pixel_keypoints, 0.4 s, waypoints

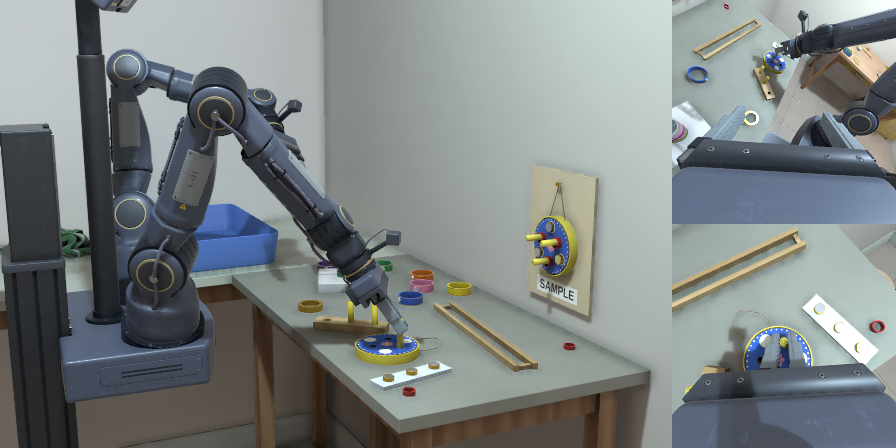R 118 187 1595, 58 81 11, -11 21 -97, 11. L -110 -109 1898, 30 74 -60, -69 -26 -67, 110. Base. Camera 579, -1 -98 -21

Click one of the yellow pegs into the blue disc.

R526580501563655498562660505 L435369500427411500470438500 B500500500
